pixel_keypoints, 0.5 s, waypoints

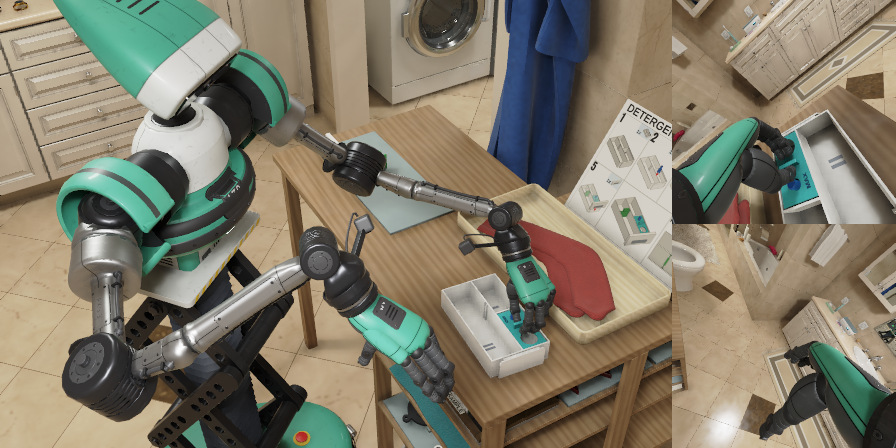R 93 199 1036, 7 78 62, 91 20 -35, 96, tips 15 -12 123, 21 106 124, 4 106 125, -13 107 122, -28 104 102. L 375 199 1527, 6 80 59, -41 -52 74, 15, tips 15 -31 124, 23 -61 126, 6 -61 125, -10 -40 66, -22 -39 59. Base. Camera 1196, -7 -78 -62

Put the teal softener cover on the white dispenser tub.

R566623500 L684552498674613498684629498t500499501i500500500m500500500r500500500l500500500 B500500500
